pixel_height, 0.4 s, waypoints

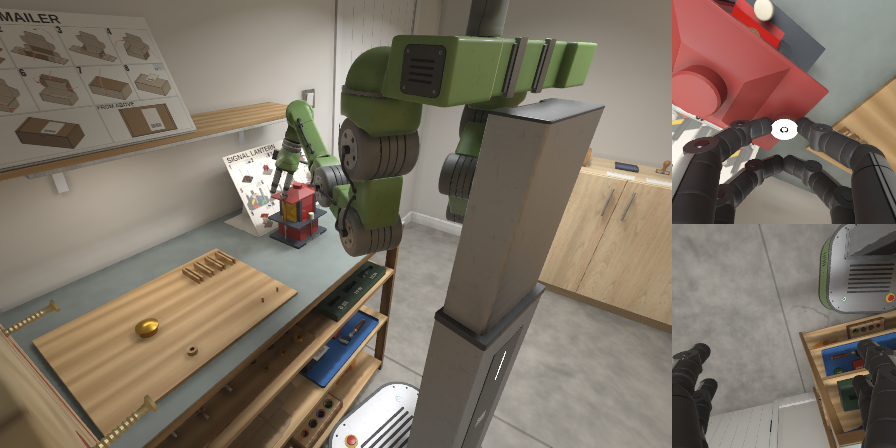R 526 545 1096, 0 100 0, -76 0 -65, 126, tips 18 -74 147, 18 74 147, -18 74 147, -18 -74 147. L -171 446 1029, -29 96 0, 0 0 -100, 19, tips 19 17 147, 18 -17 146, -18 -6 142, -18 6 142. Base. Camera 635, 1 48 88, 100 -3 0

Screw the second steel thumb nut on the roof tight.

R477215089500500500500i500500500m500500500 L281190188500604500485t500487496i500516495m500504499r500497499 B500500500
